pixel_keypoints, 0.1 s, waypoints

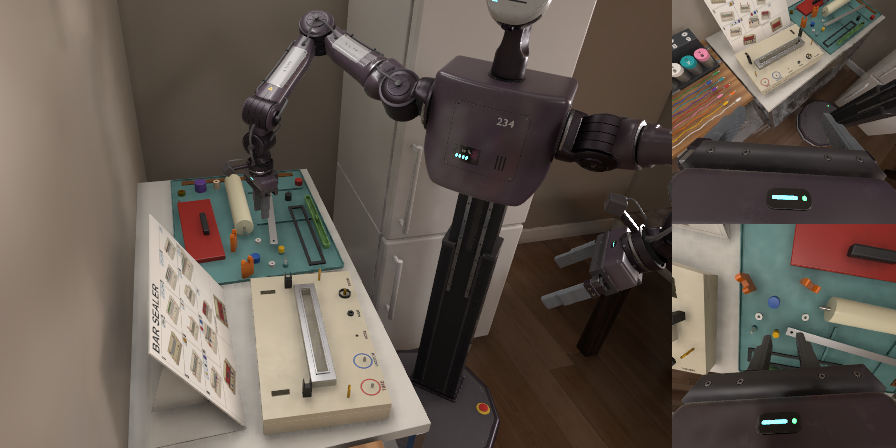R -204 -38 1429, -6 82 57, -53 -51 68, 34. L 366 91 860, -63 39 67, 48 -47 74, 110. Base. Camera 1830, 6 -82 -57

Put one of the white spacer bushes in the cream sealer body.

R433466503437528502429513502 L793543500727550500713615500 B500500500
